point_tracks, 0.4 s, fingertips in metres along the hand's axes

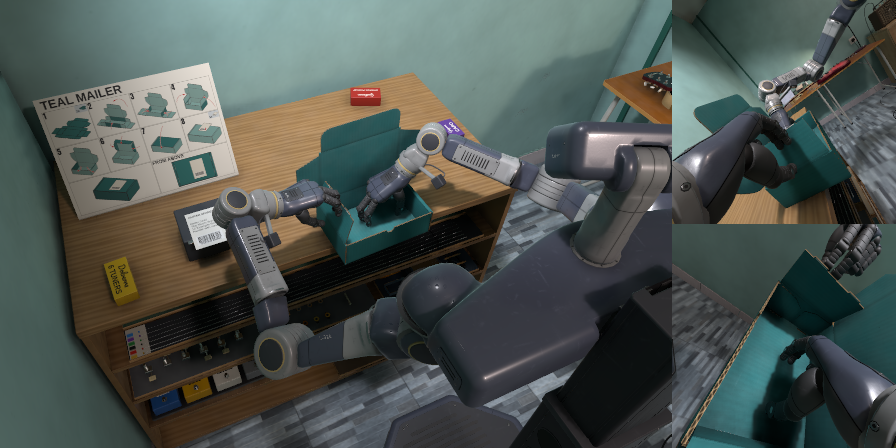R 118 -21 1348, -2 66 75, -93 26 -25, 69, tips 15 4 124, 24 87 125, 6 89 125, -9 41 65, -21 39 58. L -18 -17 1205, 47 37 80, -75 64 15, 29, tips 15 -25 125, 24 -69 125, 6 -69 126, -10 -40 66, -21 -39 60. Base. Camera 1839, 1 -66 -75
0: (385.5, 180.6, 1.259)
1: (397.2, 210.5, 1.359)
2: (365.2, 219.3, 1.337)
3 thumb: (0.015, 0.004, 0.124)
4 index: (0.024, 0.087, 0.125)
5 middle: (0.006, 0.089, 0.125)
6 ring: (-0.009, 0.041, 0.065)
7 little: (-0.021, 0.039, 0.058)
10: (298.8, 193.4, 1.109)
11: (318.8, 222.2, 1.208)
12: (334.9, 208.3, 1.201)
13 thumb: (0.015, -0.025, 0.125)
14 index: (0.024, -0.069, 0.125)
15 middle: (0.006, -0.069, 0.126)
16 ring: (-0.010, -0.040, 0.066)
17 little: (-0.021, -0.039, 0.060)
base: (0.000, 0.000, 0.000)

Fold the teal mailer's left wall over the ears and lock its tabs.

0: (384.7, 184.3, 1.268)
1: (397.6, 213.3, 1.368)
2: (365.9, 222.7, 1.348)
3 thumb: (0.015, 0.006, 0.124)
4 index: (0.024, 0.089, 0.125)
5 middle: (0.006, 0.089, 0.126)
6 ring: (-0.010, 0.041, 0.065)
10: (316.0, 194.9, 1.140)
11: (328.1, 226.7, 1.238)
12: (345.1, 214.3, 1.236)
14 index: (0.024, -0.069, 0.126)
15 middle: (0.006, -0.069, 0.125)
